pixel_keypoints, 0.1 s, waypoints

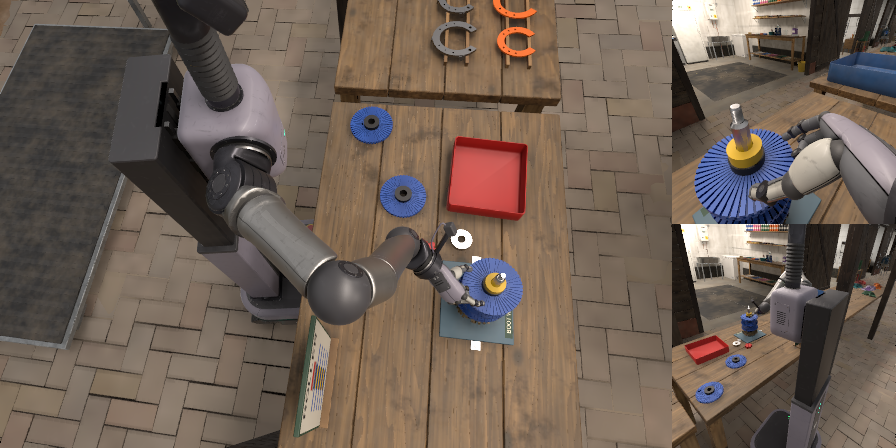R 299 134 938, 78 7 63, 22 90 -38, 44, tips 13 1 105, 12 77 106, 5 37 62, -9 34 55. Base. Camera 1141, -8 -37 -92

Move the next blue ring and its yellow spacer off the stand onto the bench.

R621590521648569519658610519t500500500i500500500m500499499r500500499 B500500500
